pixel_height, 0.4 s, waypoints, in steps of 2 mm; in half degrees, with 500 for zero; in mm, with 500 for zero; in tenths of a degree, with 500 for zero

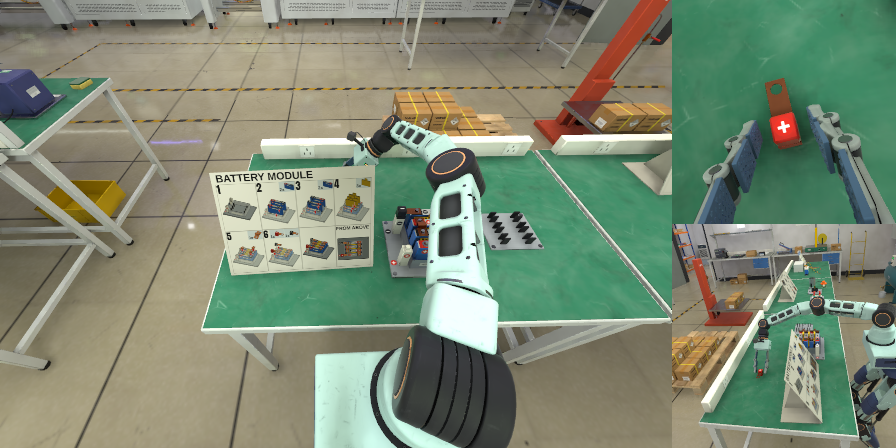R 3 654 726, -64 77 2, 3 -1 100, 50. Base. Camera 1490, 0 78 62, 100 0 0

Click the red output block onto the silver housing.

R336180418500500499463 B500500500
